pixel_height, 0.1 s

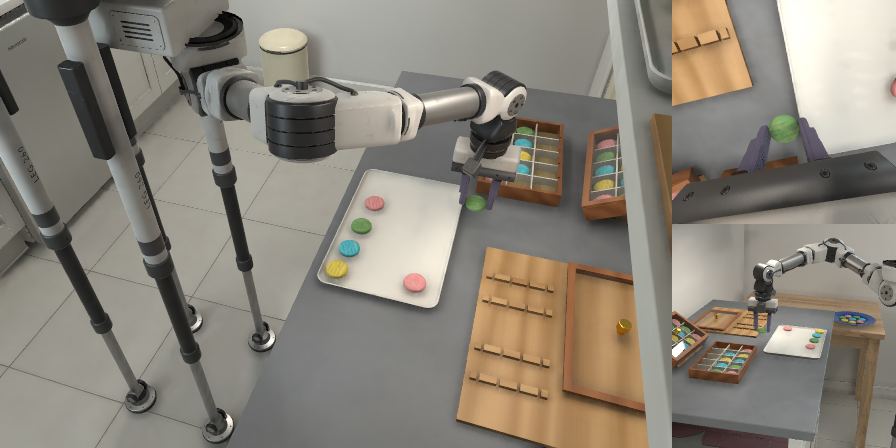R 256 691 781, -1 100 0, -95 -1 31, 40. Base. Camera 758, -1 69 72, 100 2 0

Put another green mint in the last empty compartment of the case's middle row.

R493186067500499499497
